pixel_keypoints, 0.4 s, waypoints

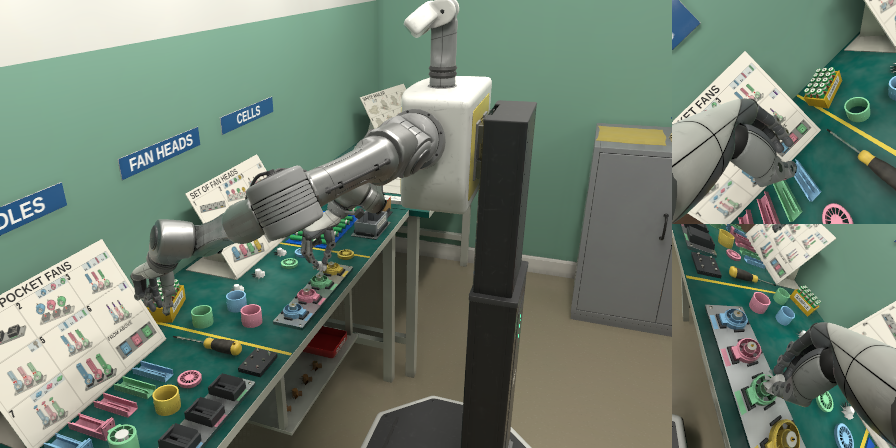R -47 106 1700, 3 92 40, -97 13 -22, 10, tips 16 36 134, 25 63 135, 7 63 135, -11 46 60. L -401 188 1343, 4 92 40, 79 22 -57, 22, tips 15 -32 134, 26 -69 135, 7 -70 135, -11 -44 71. Base. Camera 863, -4 -92 -40

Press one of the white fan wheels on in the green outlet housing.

R480498501486553500479555501t501508498i499497499m500496498r500500500 L317552501332625499319616502t500500500i500500500m500501500r500500500 B500499500
